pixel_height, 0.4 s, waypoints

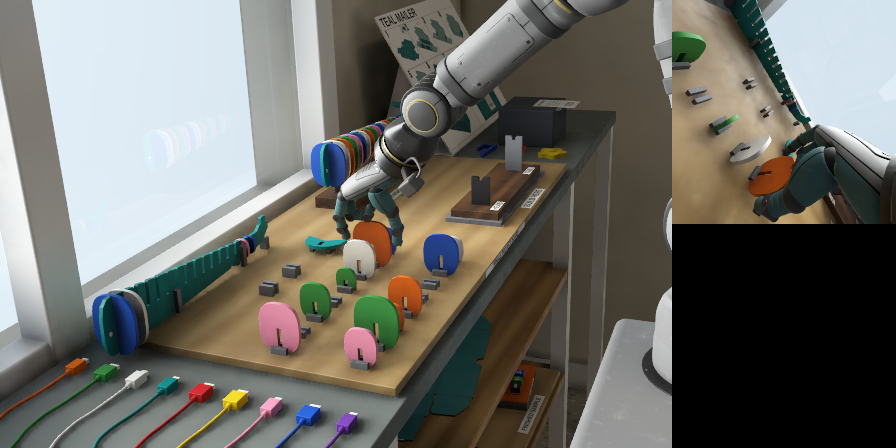R 21 400 1071, 11 97 23, -90 0 43, 41, tips 13 3 105, 12 75 105, 5 37 62. Base. Camera 457, -2 34 94, 100 6 0

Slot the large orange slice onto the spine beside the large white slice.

R369234057500500500490t500505500i501490500m500500500 B500500500
